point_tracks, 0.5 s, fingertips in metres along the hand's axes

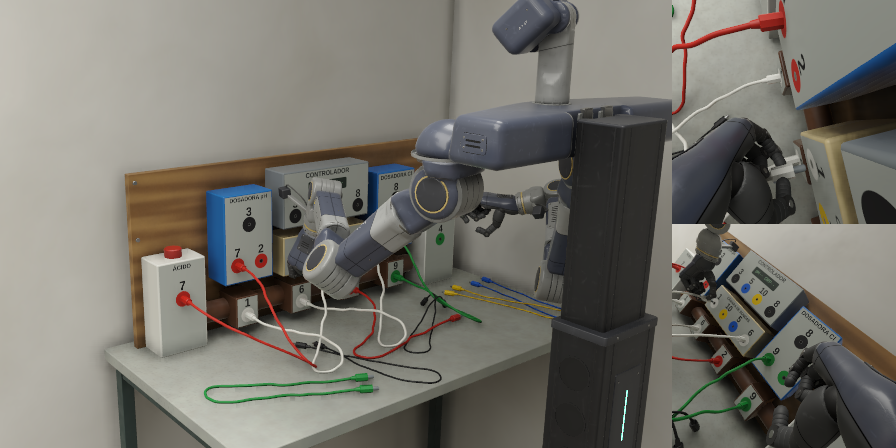R 348 10 2102, -57 71 41, -78 -63 0, 12, tips 17 28 106, 17 67 108, 6 43 74, -10 40 66, -21 39 59. L -74 104 1984, 11 44 89, 53 -79 32, 2, tips 14 -34 106, 18 -58 109, 7 -45 63, -10 -43 56, -22 -42 50. Base. Camera 769, 1 -97 -26
0: (499.5, 193.5, 2.052)
1: (473.9, 230.9, 2.102)
2: (464.2, 223.1, 2.102)
3 thumb: (0.017, 0.028, 0.106)
4 index: (0.017, 0.067, 0.108)
5 middle: (0.006, 0.043, 0.074)
6 ring: (-0.010, 0.040, 0.066)
7 little: (-0.021, 0.039, 0.059)
10: (297.1, 245.3, 1.877)
11: (307.2, 262.0, 1.988)
12: (302.2, 269.3, 1.981)
13 thumb: (0.014, -0.034, 0.106)
14 index: (0.018, -0.058, 0.109)
15 middle: (0.007, -0.045, 0.063)
16 ring: (-0.010, -0.043, 0.056)
17 little: (-0.022, -0.042, 0.050)
base: (0.000, 0.000, 0.000)

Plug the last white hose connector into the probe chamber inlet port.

0: (499.5, 193.5, 2.053)
1: (473.9, 231.0, 2.102)
2: (464.2, 223.1, 2.102)
4 index: (0.017, 0.066, 0.107)
5 middle: (0.006, 0.044, 0.074)
10: (295.1, 244.2, 1.884)
11: (304.9, 261.3, 1.994)
12: (300.5, 267.8, 1.987)
13 thumb: (0.018, -0.049, 0.099)
14 index: (0.022, -0.042, 0.099)
15 middle: (0.007, -0.045, 0.062)
